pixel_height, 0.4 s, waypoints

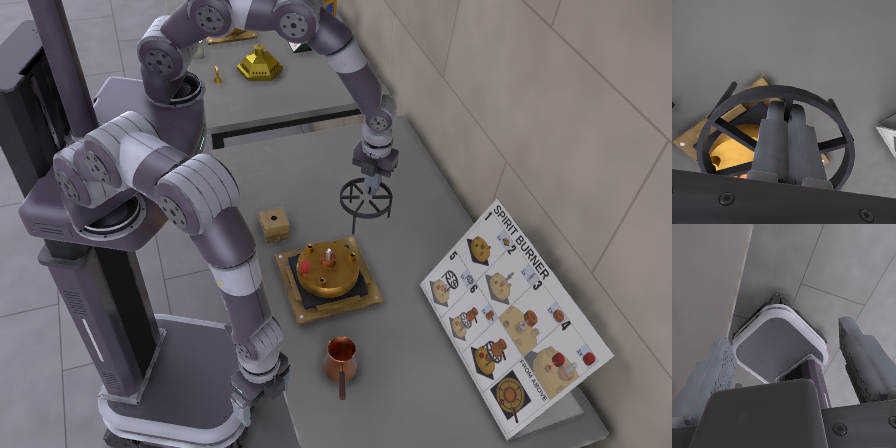R -86 1084 532, 0 100 0, -67 0 -75, 86. L 136 1042 1064, 1 100 0, 89 -1 -46, 4. Base. Camera 1222, 3 74 67, 100 -5 0

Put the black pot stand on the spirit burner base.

R262399138500500500500 L333216191500470501496 B500500500
